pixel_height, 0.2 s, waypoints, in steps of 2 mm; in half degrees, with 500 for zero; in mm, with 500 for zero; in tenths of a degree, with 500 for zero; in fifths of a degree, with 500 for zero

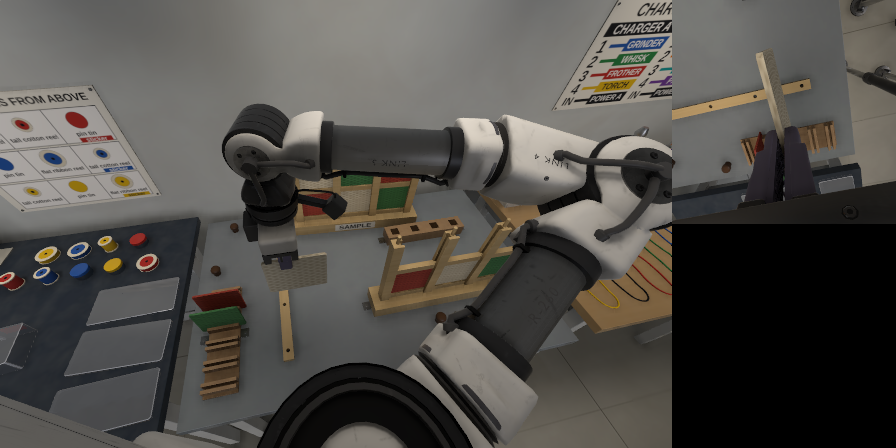R -86 385 265, -2 100 1, 20 1 -98, 4. Base. Head 14 48. Camera 1454, 0 74 67, 100 0 0

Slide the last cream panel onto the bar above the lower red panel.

R337225558500500498496 B500501500
